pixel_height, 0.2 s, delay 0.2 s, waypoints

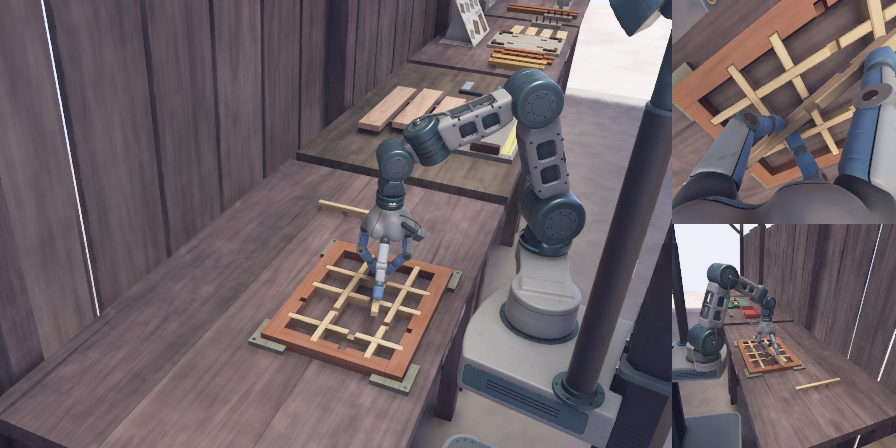R 136 793 1185, -1 100 2, -99 -1 15, 8, tips 0 -12 157, 121 0 141, 0 15 157, -120 0 142. Base. Camera 876, 2 50 86, 100 -4 0

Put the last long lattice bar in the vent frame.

R370283078499527501492t500519488i492500506m500471480r508500506 B500500500
